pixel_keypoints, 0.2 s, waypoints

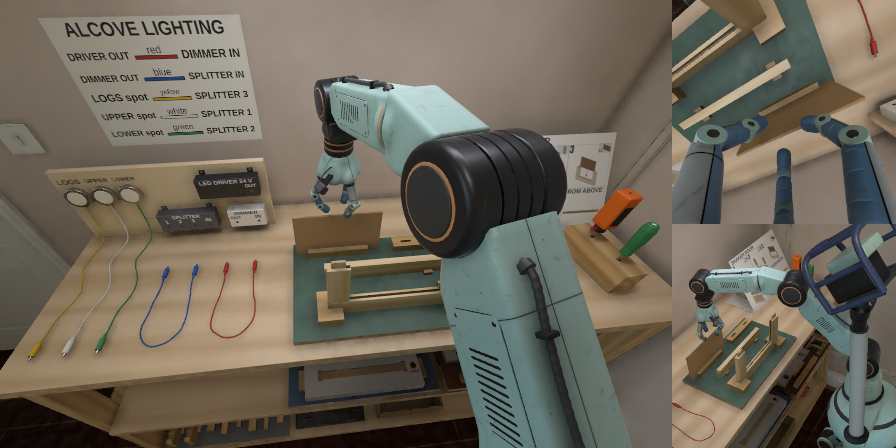R 7 -42 694, 1 72 69, -60 -55 58, 43, tips 0 -30 147, 26 15 146, -26 15 146. Base. Camera 664, 0 -72 -69

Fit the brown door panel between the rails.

R502405534506481523498454538i500500499m500500500 B500500500
